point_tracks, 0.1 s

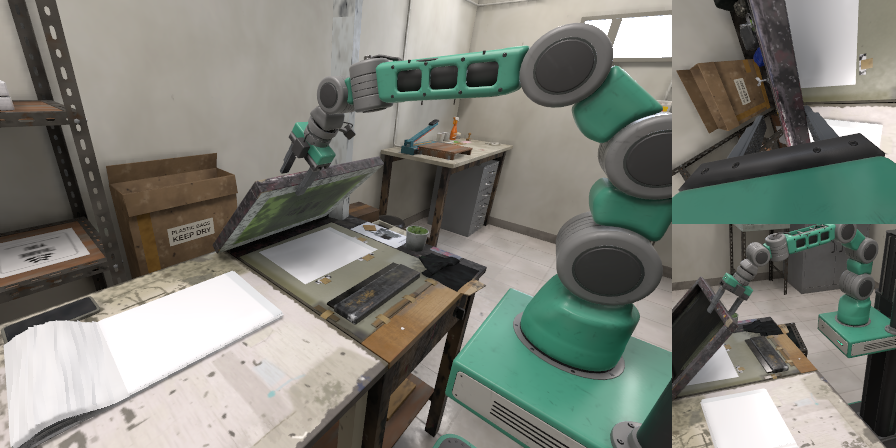R -111 -115 828, -46 56 69, 56 78 -26, 64. Camera 1313, 5 -92 -40
0: (311.1, 144.7, 0.745)
1: (283.7, 166.6, 0.839)
2: (300.9, 190.9, 0.817)

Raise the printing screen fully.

0: (305.5, 135.6, 0.751)
1: (278.8, 158.2, 0.844)
2: (295.6, 182.0, 0.822)
